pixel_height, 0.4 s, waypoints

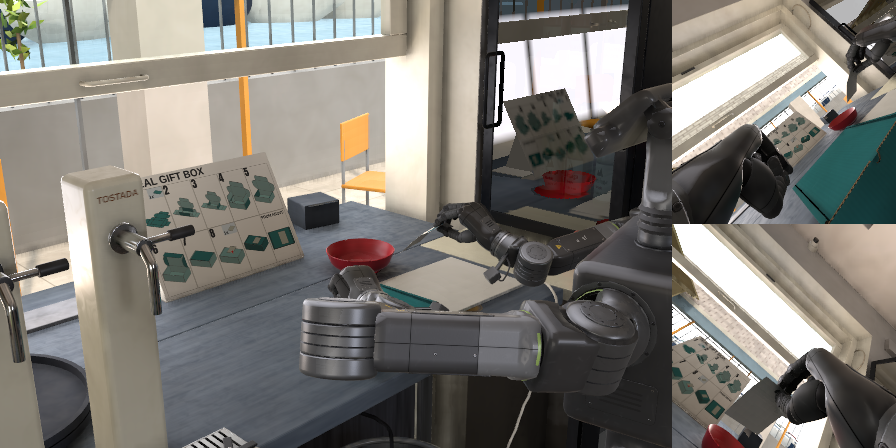R 217 533 1616, -67 29 69, -30 -95 11, 0, tips 15 42 122, 21 51 124, 5 51 124, -11 45 119, -27 50 110. L 19 584 1332, -28 67 69, 16 74 -66, 0, tips 21 -44 80, 17 -47 124, 6 -43 75, -10 -40 66, -22 -38 60. Base. Camera 729, -1 31 95, 100 2 0

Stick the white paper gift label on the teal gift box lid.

R417244186505496505500t502523489i498481490m500487492r500499500l499501500 L344291147474527497500t500499500i500499501m500501500r500500500l500500500 B500500500
